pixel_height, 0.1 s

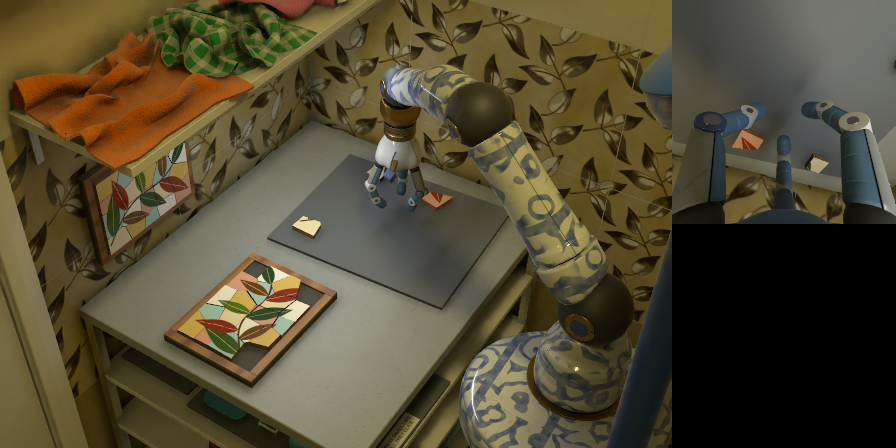R 112 1142 1419, 1 100 -3, -72 3 69, 47, tips 0 -32 147, 28 16 147, -27 15 147. Base. Camera 1206, -1 65 76, 100 1 0

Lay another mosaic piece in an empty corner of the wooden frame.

R419189059502489501501t500500500i500500500m500500500 B500500500
